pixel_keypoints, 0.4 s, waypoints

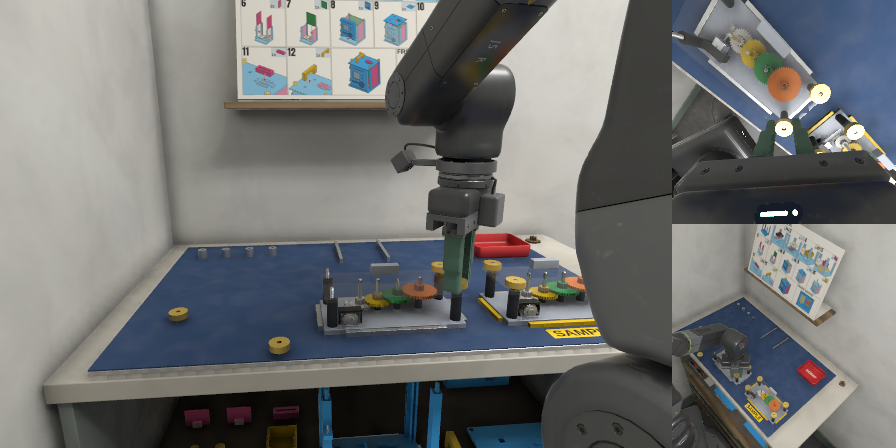R 155 70 533, 0 97 25, 58 -20 79, 24. Base. Camera 1074, 0 -97 -25

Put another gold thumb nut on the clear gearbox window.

R626441501615583523624577480 B500500500
